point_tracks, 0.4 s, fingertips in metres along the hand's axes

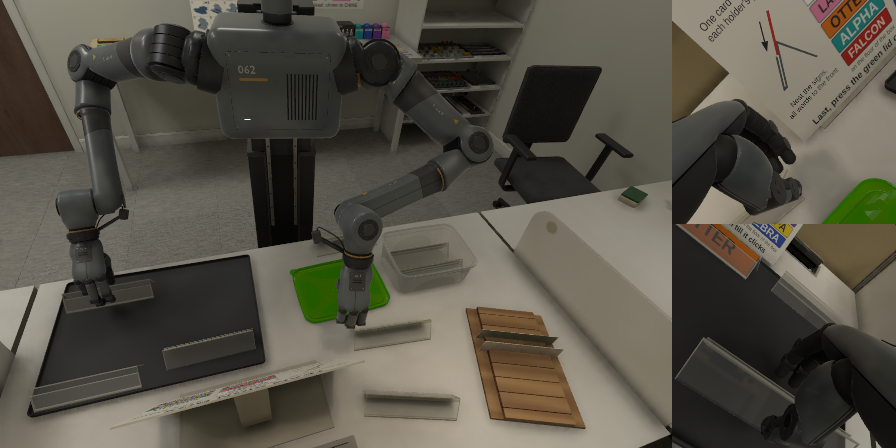R -572 164 908, -5 74 67, 29 66 -70, 42, tips 17 17 123, 26 76 125, 6 76 124, -13 40 66. L 15 199 827, -13 58 80, -5 -81 58, 15, tips 17 -31 124, 25 -63 124, 6 -63 125, -14 -63 121. Base. Camera 814, 7 -73 -68
0: (88.5, 256.1, 0.827)
1: (109.7, 278.8, 0.930)
2: (106.0, 298.2, 0.886)
3 thumb: (0.017, 0.017, 0.123)
4 index: (0.026, 0.076, 0.125)
5 middle: (0.006, 0.076, 0.124)
6 ring: (-0.013, 0.040, 0.066)
10: (350.0, 286.5, 0.731)
11: (341.1, 302.3, 0.838)
12: (342.1, 317.0, 0.817)
13 thumb: (0.017, -0.031, 0.124)
14 index: (0.025, -0.063, 0.124)
15 middle: (0.006, -0.063, 0.125)
16 ring: (-0.014, -0.063, 0.121)
base: (0.000, 0.000, 0.000)

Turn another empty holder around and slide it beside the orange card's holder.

0: (88.4, 256.1, 0.827)
1: (109.7, 278.7, 0.930)
2: (105.9, 298.2, 0.886)
3 thumb: (0.016, 0.017, 0.123)
4 index: (0.026, 0.076, 0.124)
10: (397.5, 283.6, 0.742)
11: (384.4, 301.9, 0.846)
12: (386.0, 316.3, 0.824)
